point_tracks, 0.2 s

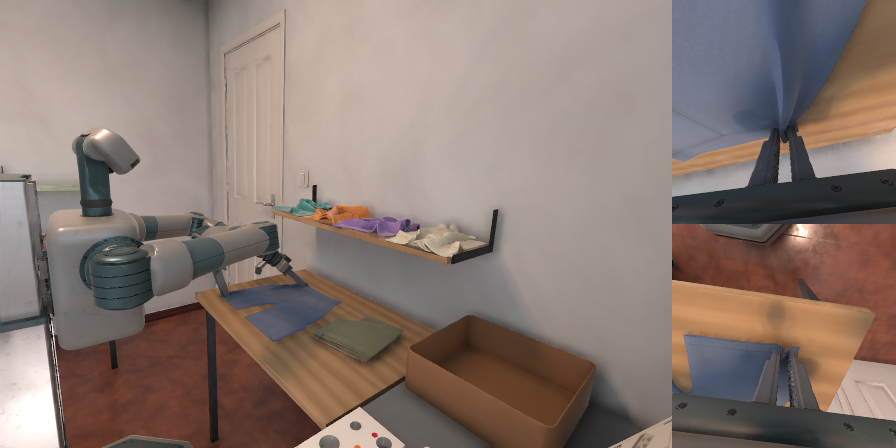R -458 283 1344, 18 91 37, -64 -17 75, 13. L -155 268 1481, 60 66 46, -47 -19 87, 14. Base. Camera 564, 4 -98 -19
0: (214.4, 266.6, 1.300)
1: (225.3, 293.1, 1.332)
2: (222.2, 290.4, 1.356)
10: (283.2, 266.4, 1.426)
11: (299.5, 280.8, 1.496)
12: (302.3, 283.4, 1.467)
base: (0.000, 0.000, 0.000)

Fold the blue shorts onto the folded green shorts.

0: (214.8, 267.7, 1.297)
1: (225.5, 294.0, 1.330)
2: (222.8, 291.7, 1.351)
10: (283.7, 267.3, 1.424)
11: (300.3, 282.0, 1.491)
12: (302.6, 284.1, 1.467)
